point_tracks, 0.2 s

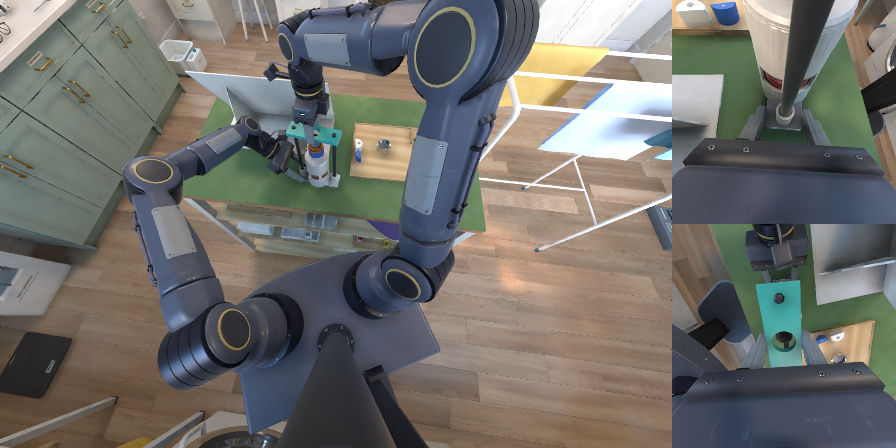R -62 -254 618, 0 38 92, 25 -89 37, 47. L -120 -188 814, 69 43 59, -24 90 -38, 51. Base. Camera 698, 0 -38 -92
0: (307.5, 90.5, 0.507)
1: (308.9, 140.1, 0.605)
2: (315.9, 122.2, 0.630)
10: (273.9, 151.0, 0.743)
11: (299.0, 179.4, 0.800)
12: (304.7, 163.6, 0.827)
base: (0.000, 0.000, 0.000)

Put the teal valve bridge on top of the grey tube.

0: (307.4, 90.7, 0.508)
1: (308.1, 142.3, 0.603)
2: (316.5, 120.6, 0.633)
10: (274.1, 151.4, 0.745)
11: (299.5, 178.6, 0.804)
12: (304.4, 164.9, 0.827)
